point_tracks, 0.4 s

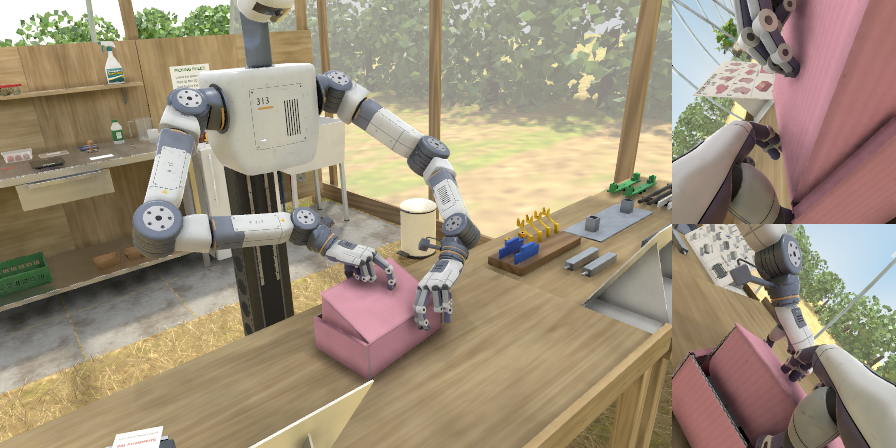R 87 150 1125, 37 91 16, 86 -28 -43, 76, tips 16 2 124, 23 94 125, 6 91 125, -10 41 61, -21 40 55. L 225 218 1073, 8 100 -2, 76 -4 65, 68, tips 15 -5 124, 24 -88 126, 6 -88 125, -10 -40 66, -21 -39 60. Base. Camera 669, -7 -93 -36
0: (353.3, 240.5, 1.106)
1: (354.2, 290.9, 1.146)
2: (390.3, 282.0, 1.105)
3: (0.016, 0.002, 0.124)
4: (0.023, 0.094, 0.125)
5: (0.006, 0.091, 0.125)
6: (-0.010, 0.041, 0.061)
7: (-0.021, 0.040, 0.055)
10: (430.3, 266.5, 1.076)
11: (446.4, 316.2, 1.102)
12: (422.2, 323.1, 1.045)
13: (0.015, -0.005, 0.124)
14: (0.024, -0.088, 0.126)
15: (0.006, -0.088, 0.125)
16: (-0.010, -0.040, 0.066)
17: (-0.021, -0.039, 0.060)
base: (0.000, 0.000, 0.000)

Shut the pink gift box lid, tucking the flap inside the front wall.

0: (356.1, 237.8, 1.103)
1: (353.5, 285.2, 1.153)
2: (385.8, 281.7, 1.120)
3: (0.015, 0.005, 0.124)
4: (0.024, 0.088, 0.126)
5: (0.006, 0.090, 0.125)
7: (-0.021, 0.041, 0.054)
10: (430.4, 266.5, 1.076)
11: (446.6, 316.2, 1.102)
12: (422.3, 323.1, 1.045)
14: (0.024, -0.089, 0.126)
15: (0.006, -0.087, 0.126)
16: (-0.010, -0.040, 0.067)
